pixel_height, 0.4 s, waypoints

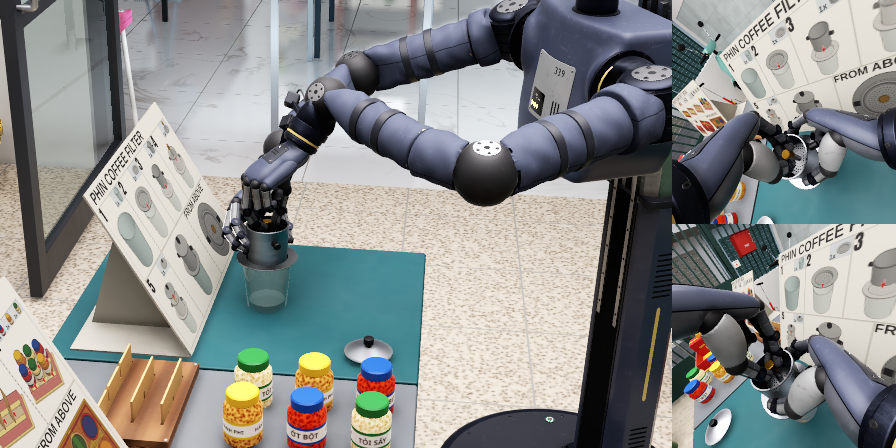R -98 811 1653, 37 48 -80, -91 0 -42, 60, tips 14 9 124, 23 84 125, 6 83 125, -10 43 56, -22 42 51. L -96 775 1650, 3 100 -3, 91 -1 42, 8, tips 16 -33 124, 23 -55 126, 6 -56 125, -10 -40 64, -21 -39 58. Base. Camera 929, 1 43 90, 100 -2 0

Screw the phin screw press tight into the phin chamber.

R264238118500500500485t504537492i499484498m500482496r500500500l501499501 L266220154503597497492t501483494i498510496m500510496r500500496l501499496 B500500500
